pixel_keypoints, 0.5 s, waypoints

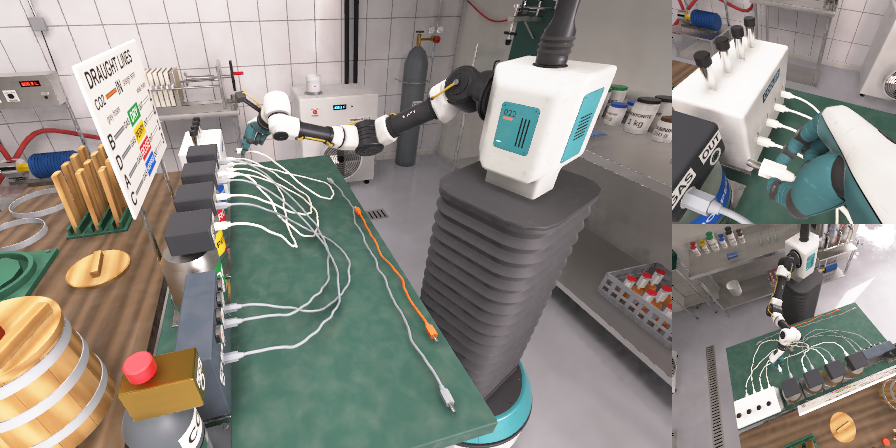R -308 -248 1131, -51 78 36, -25 -54 80, 5, tips 16 33 124, 16 61 125, 7 45 63, -10 44 55, -22 42 50. Base. Camera 1444, -1 -83 -56

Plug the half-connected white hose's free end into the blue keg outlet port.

R417342497404392504403389497t501515495i502485494m500500500r500500500l500500500
